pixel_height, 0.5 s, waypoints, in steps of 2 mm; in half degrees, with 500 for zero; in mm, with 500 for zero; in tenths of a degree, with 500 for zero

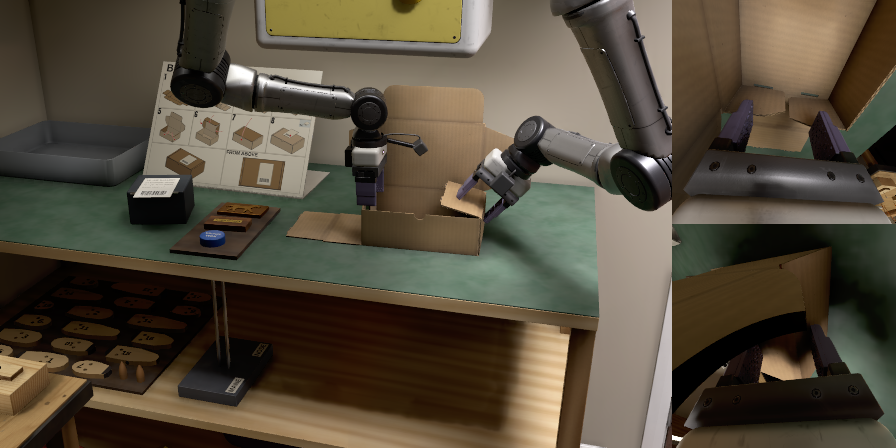R 270 547 1406, -61 77 16, 75 63 -19, 60. L 65 545 1463, 3 100 0, -23 1 -97, 70. Base. Camera 1468, 0 39 92, 100 1 0

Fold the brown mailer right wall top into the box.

R472212450489500456485 L368198455499500500502 B500500500
